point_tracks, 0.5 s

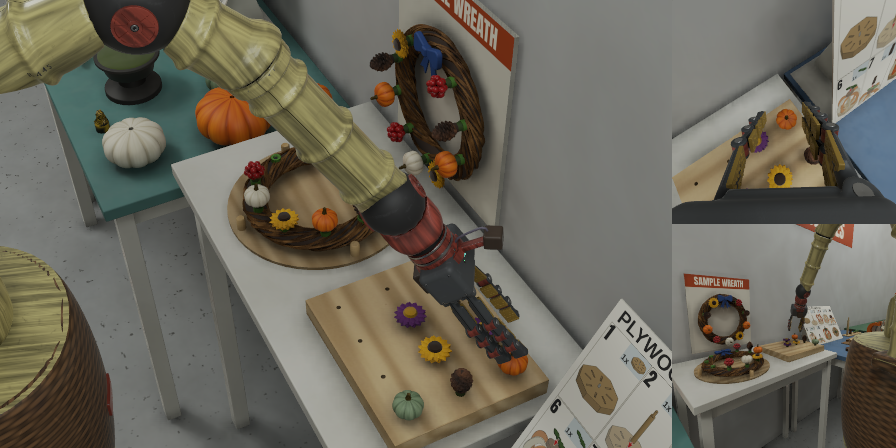R 238 147 1378, 60 63 49, -13 69 -71, 59. Base. Camera 1151, -3 -72 -69
0: (459.1, 276.8, 1.318)
1: (505.8, 307.2, 1.406)
2: (505.5, 350.4, 1.350)
base: (0.000, 0.000, 0.000)

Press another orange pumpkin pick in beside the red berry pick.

0: (463.4, 279.0, 1.314)
1: (510.8, 309.7, 1.400)
2: (510.2, 353.0, 1.344)
